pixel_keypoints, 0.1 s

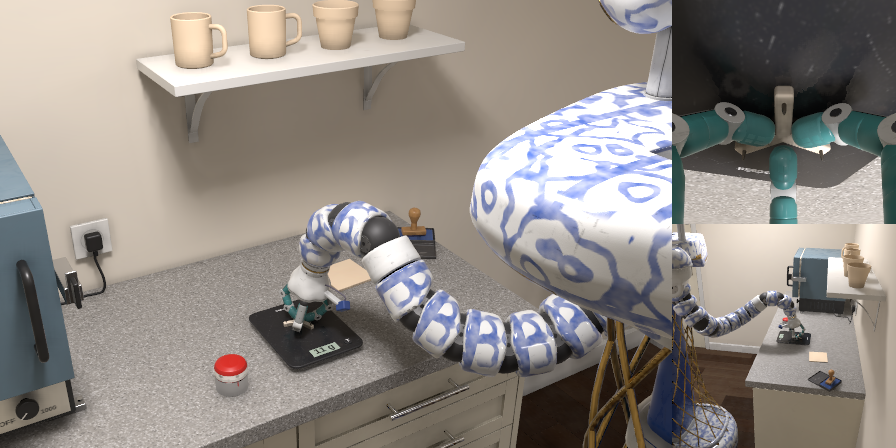R -77 206 1627, -23 78 58, -92 3 -40, 13, tips 0 -15 133, 12 7 132, -13 7 133. Camera 933, 0 -90 -45

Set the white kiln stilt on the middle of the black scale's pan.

R475580499474640502451643497t500485500i513508500m486508500
